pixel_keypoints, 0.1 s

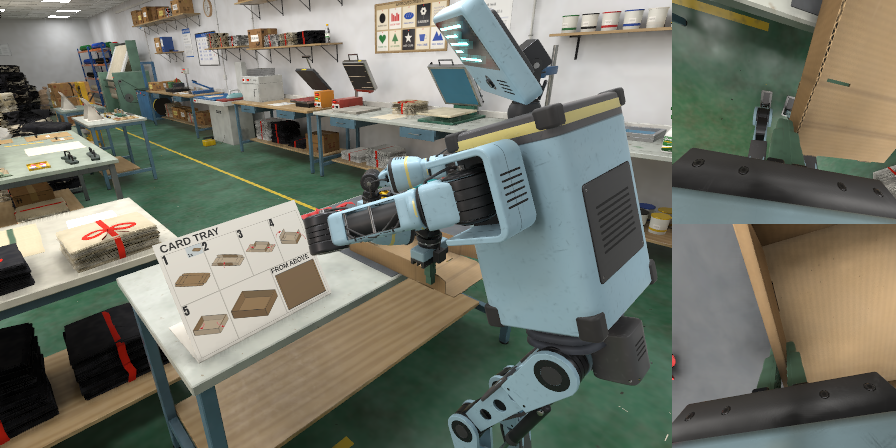R 136 35 1526, 5 92 39, 65 27 -71, 9. L 276 162 1189, 13 89 44, 76 -37 54, 0. Base. Camera 1474, -5 -92 -40

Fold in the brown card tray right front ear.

R534468500533512498537514503 L597521522600571522596575522 B500500500
